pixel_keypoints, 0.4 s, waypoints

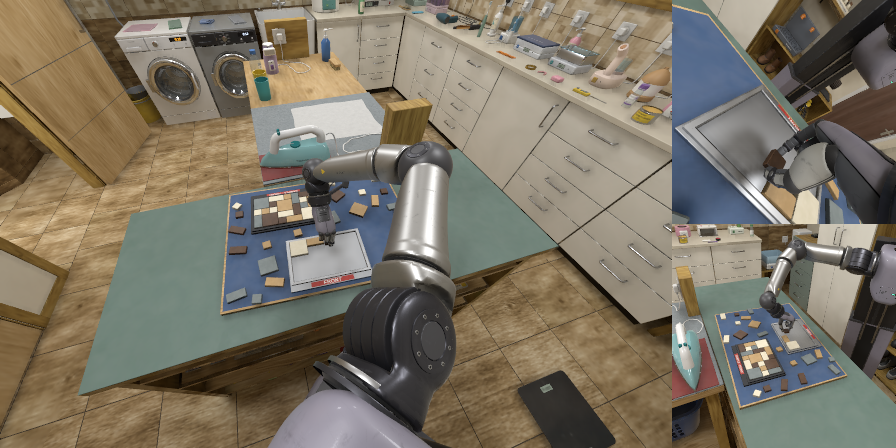R -20 44 704, 0 61 79, 21 77 -60, 11, tips 13 23 104, 12 56 105, 5 37 53, -8 35 47. Base. Head -57 52. Camera 634, 0 -61 -79

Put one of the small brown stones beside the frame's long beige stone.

R491486522491521515493528524t501511497i502489497m500500501r500500500 B500500500
